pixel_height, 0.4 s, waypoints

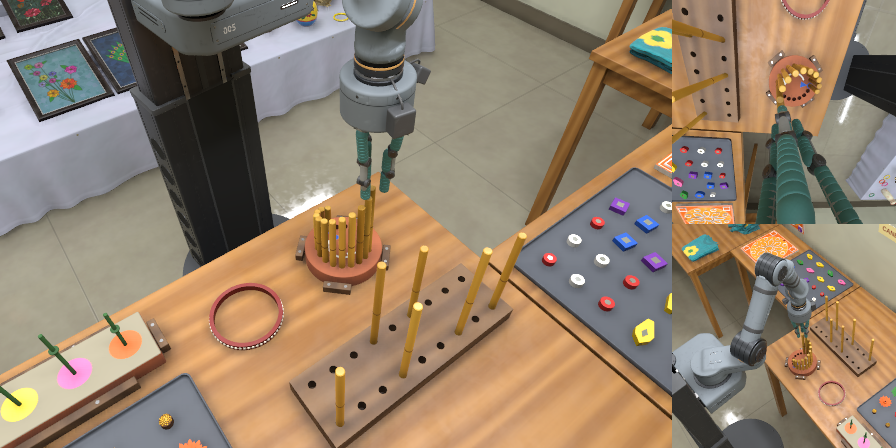R 54 551 565, 1 100 -1, -100 1 5, 24. Base. Camera 752, 0 75 66, 100 1 0

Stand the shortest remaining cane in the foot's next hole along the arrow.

R367191240500500500500
